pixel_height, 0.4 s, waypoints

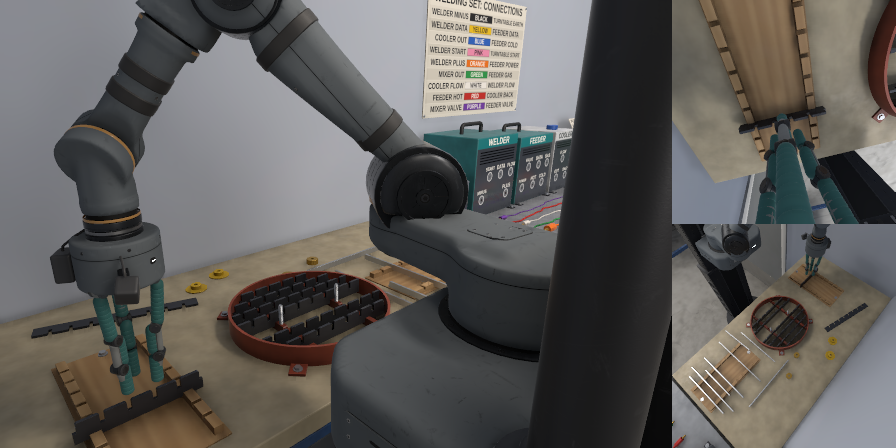R -266 368 516, 1 100 0, 32 -1 95, 29. Base. Camera 440, 0 30 95, 100 1 0

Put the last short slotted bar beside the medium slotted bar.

R142396036500500500500 B500500500
